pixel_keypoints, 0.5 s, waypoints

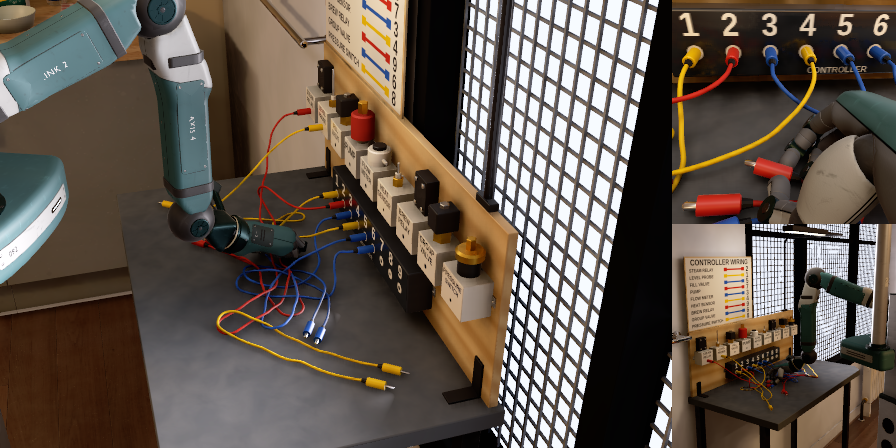R -99 54 1530, 11 35 93, 99 3 -13, 0, tips 18 35 106, 19 57 107, 6 43 71. Base. Camera 808, 0 -87 -50

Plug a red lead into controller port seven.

R434509500441542500451542500t502519489i504483489m500500494 B500500500
